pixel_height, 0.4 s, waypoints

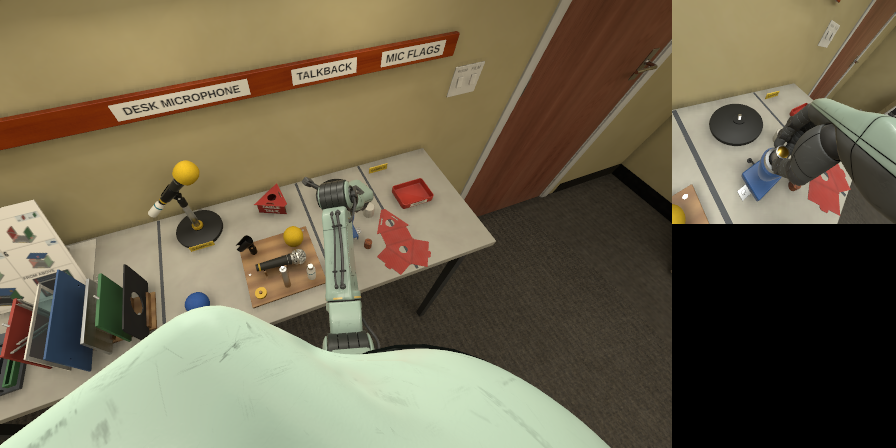R 34 762 586, -15 98 14, 67 0 74, 16, tips 19 38 148, 31 73 150, 8 72 150, -14 51 67. Base. Head 46 55. Camera 915, 0 82 57, 100 0 0

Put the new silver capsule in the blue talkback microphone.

R345211138499500500485t504535486i497484494m499481491r500500500 B500500500
